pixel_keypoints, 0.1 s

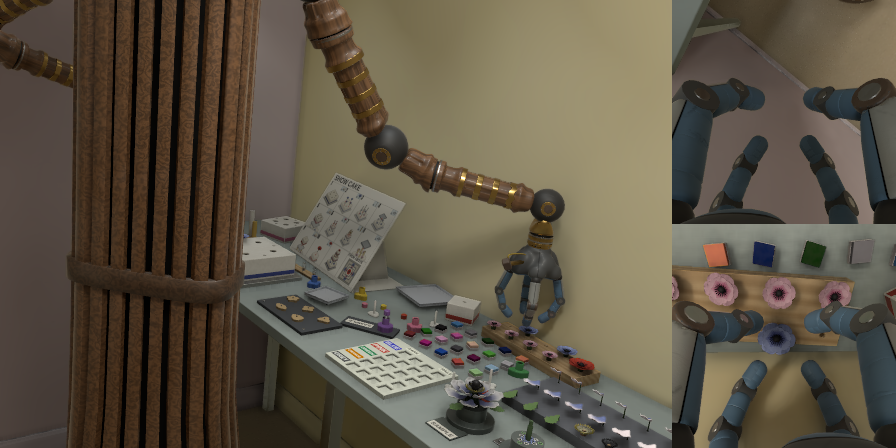R 479 226 1779, -11 96 26, 18 -24 95, 63, tips 0 -42 179, 41 0 179, 0 41 179, -41 0 178. L -705 -122 2167, -10 96 25, 49 27 -83, 60, tips 0 40 179, 40 0 179, 0 -40 178, -39 0 179. Base. Camera 709, 10 -96 -25

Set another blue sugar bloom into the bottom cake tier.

R700566499693642498690624498t500500500i500500500m500500500r500500500 L273382500275445498269435502t500500500i500500500m500499500r499500500 B500500500
